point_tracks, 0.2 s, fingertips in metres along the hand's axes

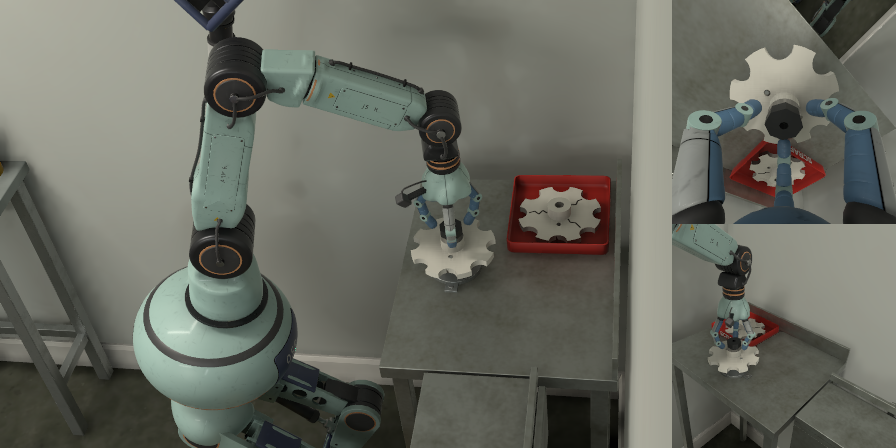R 213 5 1938, 16 74 66, 2 -67 74, 58, tips 0 -37 147, 32 18 146, -32 19 147. Camera 1425, -16 -73 -66
0: (444.1, 176.4, 1.859)
1: (450.9, 240.2, 1.909)
2: (448.5, 211.9, 1.967)
3 thumb: (0.000, -0.037, 0.147)
4 index: (0.032, 0.018, 0.146)
5 middle: (-0.032, 0.019, 0.147)

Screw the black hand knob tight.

0: (444.2, 176.4, 1.859)
1: (460.2, 237.9, 1.910)
2: (439.5, 214.0, 1.967)
4 index: (0.033, 0.018, 0.147)
5 middle: (-0.033, 0.019, 0.147)
